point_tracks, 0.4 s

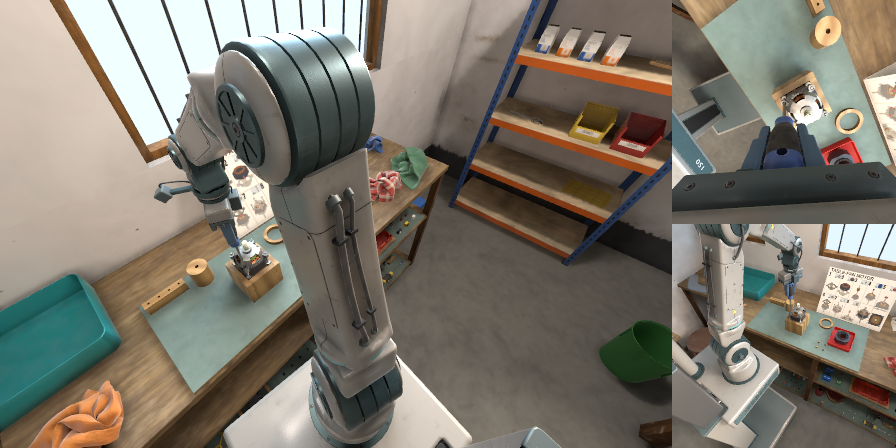R -249 22 648, 0 69 73, -38 -67 63, 31. Base. Camera 781, 0 -68 -73
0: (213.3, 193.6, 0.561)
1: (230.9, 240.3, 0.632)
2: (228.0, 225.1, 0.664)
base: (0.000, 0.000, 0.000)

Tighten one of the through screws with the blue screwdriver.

0: (212.8, 191.2, 0.556)
1: (229.5, 237.1, 0.630)
2: (228.7, 224.5, 0.657)
